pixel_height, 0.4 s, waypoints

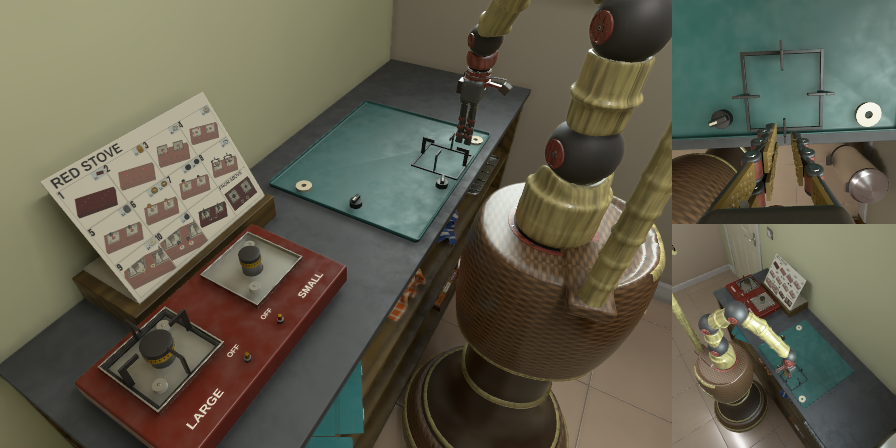R 370 699 1152, 0 100 0, 53 0 85, 18. Base. Camera 816, -1 67 74, 100 2 0

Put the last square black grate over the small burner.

R461145077500501500500 B500500500
